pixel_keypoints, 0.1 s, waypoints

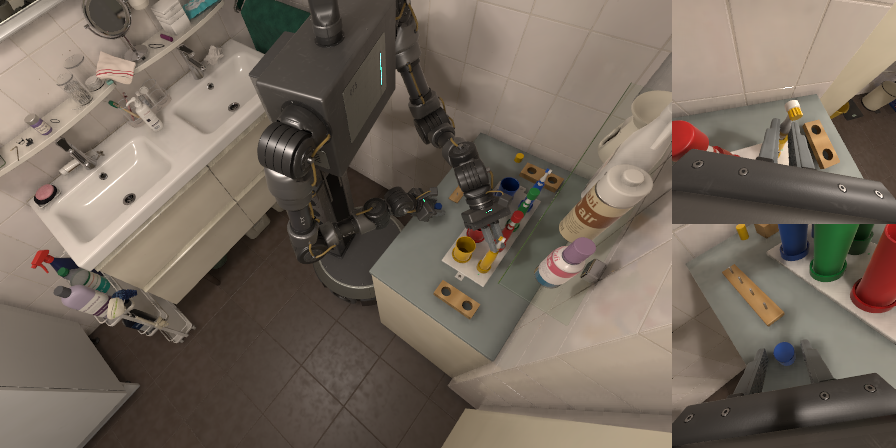R 358 -62 1193, 78 4 63, 35 80 -48, 46. L 443 59 931, 40 90 16, -91 41 -6, 13. Base. Camera 1093, -16 -46 -88

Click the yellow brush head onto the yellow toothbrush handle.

R578469500 L643476514654536515661532515 B500500500
